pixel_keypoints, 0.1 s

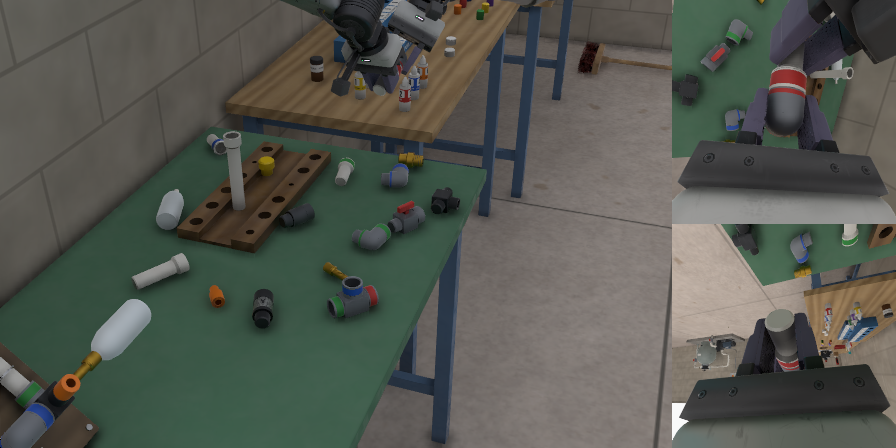R 87 -265 1550, 28 52 81, -88 -19 43, 25. L 115 -308 1592, -48 88 2, -88 -48 0, 34. Base. Camera 1730, -3 -84 -53

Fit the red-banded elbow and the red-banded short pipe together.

R530221502552286506542285499 L589174500555254499564261499 B500500500
